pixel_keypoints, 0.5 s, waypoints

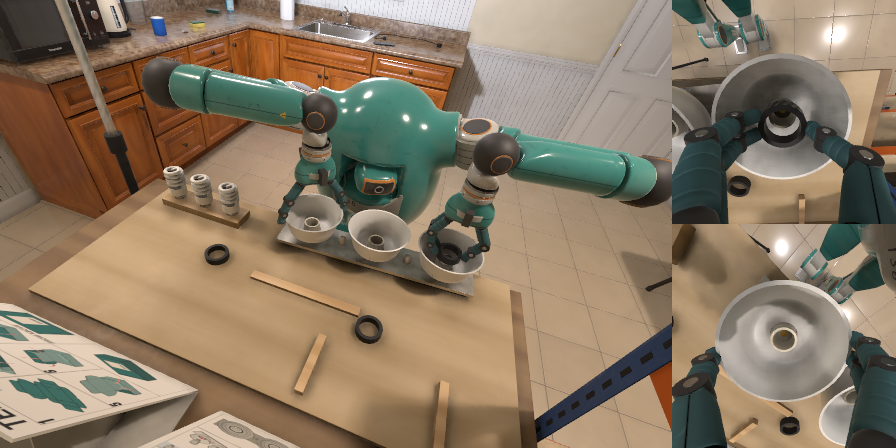R -54 -30 752, -9 75 66, 89 -24 39, 126, tips 0 -77 144, 12 75 145, -12 75 145. L 251 57 698, -8 75 66, 90 34 -28, 45, tips 0 31 145, 12 -31 146, -12 -31 146. Base. Camera 1462, 9 -75 -65

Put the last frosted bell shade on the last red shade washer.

R479414500t500498499i500502500m500502500 L629483518622551519600539513t500479494i500518496m500516496 B500500500
